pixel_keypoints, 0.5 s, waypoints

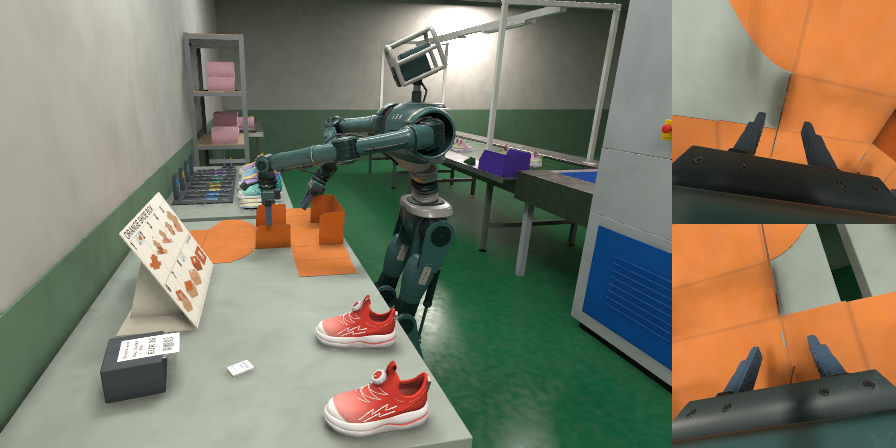R -142 -85 1925, -53 83 17, -16 -29 94, 64. L -248 -20 1617, -1 93 36, -16 -36 92, 50. Base. Camera 587, 1 -95 -30

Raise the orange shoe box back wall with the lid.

R481437501468475501466467501 L431463508432505501433512518
